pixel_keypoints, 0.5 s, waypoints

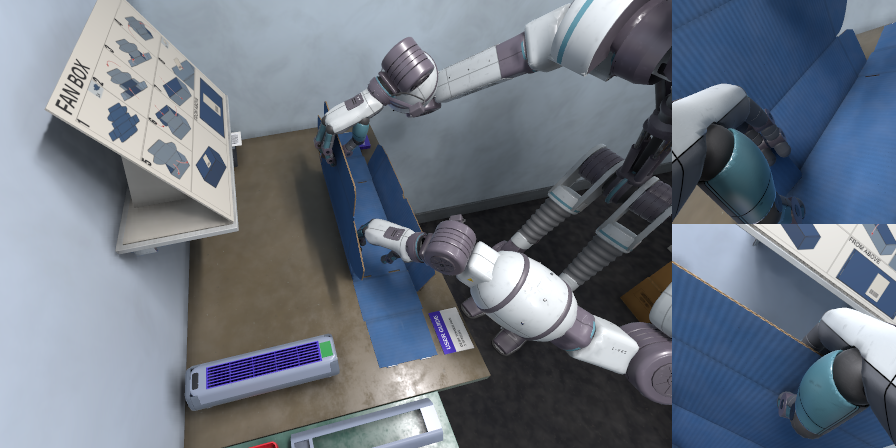R 8 -161 850, -14 63 76, -97 6 -23, 0, tips 19 57 148, 31 73 153, 6 74 153. L 97 69 905, -18 44 88, 85 52 -9, 50, tips 21 -22 153, 30 -93 155, 6 -93 155. Base. Camera 846, -3 -61 -79

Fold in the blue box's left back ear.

R509342506506405505498406506t507518492i499483493m500491496 L556519489554558492527535491t500500500i500500500m500499499 B500500499
